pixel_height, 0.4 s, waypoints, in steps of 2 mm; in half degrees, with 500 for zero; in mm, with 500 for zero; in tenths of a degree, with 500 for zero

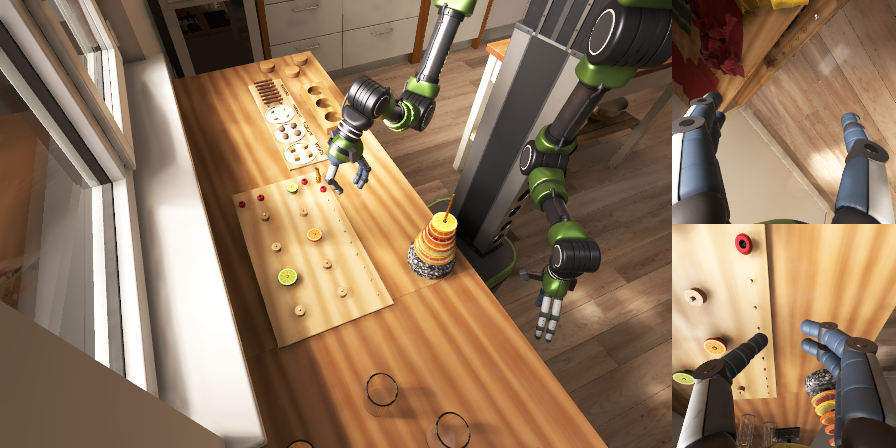R 31 704 674, 10 99 -10, 88 -4 46, 36, tips 0 -27 146, 12 26 147, -12 27 147. L 538 922 401, -8 89 -45, 39 45 81, 126, tips 0 75 145, 12 -74 147, -12 -74 147. Base. Camera 1640, 0 79 61, 100 0 0

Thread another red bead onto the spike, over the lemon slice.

R321178447510525506501t500500500i500500500m500500500 B500500500
